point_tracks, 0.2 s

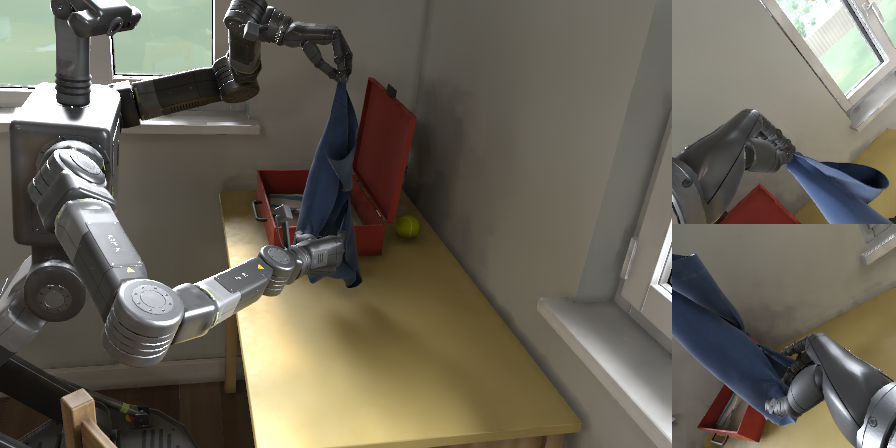R -31 24 1386, -10 -25 96, 99 3 11, 52, tips 15 4 124, 21 95 127, 4 47 125, -13 51 122, -28 51 110. L 13 -291 1312, 51 78 36, -86 42 30, 0, tips 15 -42 124, 24 -48 125, 5 -48 126, -13 -47 122, -28 -49 109. Base. Camera 818, 8 -90 -43
0: (325.1, 251.3, 1.271)
1: (303.0, 233.9, 1.382)
2: (337.4, 234.9, 1.390)
3: (0.015, 0.004, 0.124)
4: (0.021, 0.095, 0.127)
5: (0.004, 0.047, 0.125)
6: (-0.013, 0.051, 0.122)
7: (-0.028, 0.051, 0.110)
10: (309.7, 21.6, 1.269)
11: (337.0, 78.2, 1.315)
12: (345.7, 73.2, 1.309)
13: (0.015, -0.042, 0.124)
14: (0.024, -0.048, 0.125)
15: (0.005, -0.048, 0.126)
16: (-0.013, -0.047, 0.122)
17: (-0.028, -0.049, 0.109)
base: (0.000, 0.000, 0.000)

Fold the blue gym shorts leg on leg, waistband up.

0: (325.0, 251.2, 1.271)
1: (304.1, 233.9, 1.382)
2: (336.4, 234.9, 1.390)
3: (0.015, 0.011, 0.124)
4: (0.021, 0.104, 0.124)
5: (0.004, 0.047, 0.124)
6: (-0.013, 0.047, 0.122)
7: (-0.027, 0.049, 0.110)
10: (309.6, 21.3, 1.269)
11: (336.9, 77.9, 1.314)
12: (345.6, 73.0, 1.308)
13: (0.018, -0.068, 0.113)
14: (0.019, -0.033, 0.118)
15: (0.005, -0.040, 0.122)
16: (-0.013, -0.048, 0.122)
